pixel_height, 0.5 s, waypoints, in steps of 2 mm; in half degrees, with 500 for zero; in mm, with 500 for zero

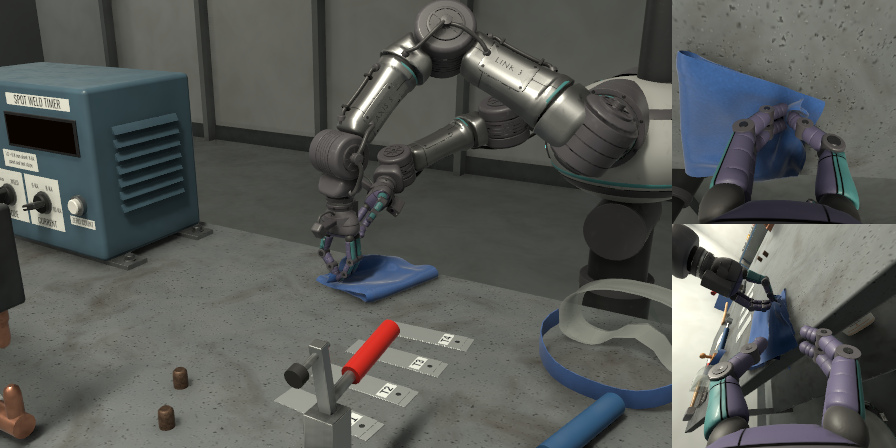R 39 371 1058, -37 32 -87, -50 72 47, 26, tips 0 -19 96, 8 19 97, -8 18 97. L 1 395 921, 0 100 0, -84 0 54, 0, tips 0 8 96, 8 -2 97, -8 -2 96. Camera 1272, -1 33 94, 100 2 0

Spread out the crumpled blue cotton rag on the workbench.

R363223451500500500499t500499500i500500500m500500500 L336271438500500500533t500515500i500481500m500480500
